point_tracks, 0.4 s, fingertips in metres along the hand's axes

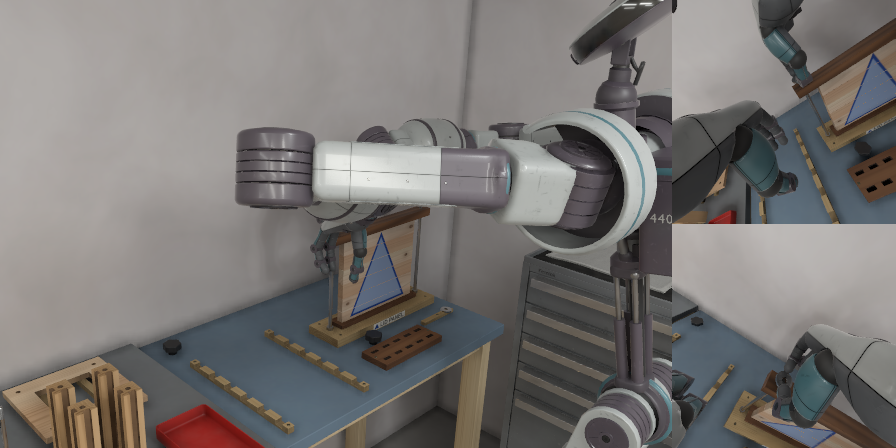R -6 12 1741, -3 94 34, -71 -26 66, 12, tips 24 35 133, 26 80 135, 9 55 80. L 13 104 1590, -4 94 34, 72 26 -64, 54, tips 21 -21 153, 30 -95 155, 5 -95 154. Base. Camera 894, 3 -94 -33
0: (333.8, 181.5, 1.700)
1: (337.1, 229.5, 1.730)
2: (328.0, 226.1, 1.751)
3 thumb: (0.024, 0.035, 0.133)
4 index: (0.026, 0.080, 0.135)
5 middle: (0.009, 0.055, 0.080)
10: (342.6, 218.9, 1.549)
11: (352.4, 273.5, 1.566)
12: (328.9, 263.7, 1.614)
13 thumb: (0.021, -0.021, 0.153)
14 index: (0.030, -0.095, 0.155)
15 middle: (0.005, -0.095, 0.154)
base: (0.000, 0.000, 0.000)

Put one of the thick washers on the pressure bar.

0: (334.1, 183.1, 1.702)
1: (335.6, 230.3, 1.736)
2: (329.9, 228.1, 1.749)
3 thumb: (0.024, 0.037, 0.132)
4 index: (0.027, 0.075, 0.133)
10: (342.5, 219.0, 1.550)
11: (352.4, 273.6, 1.566)
12: (328.8, 263.7, 1.614)
15 middle: (0.005, -0.096, 0.154)
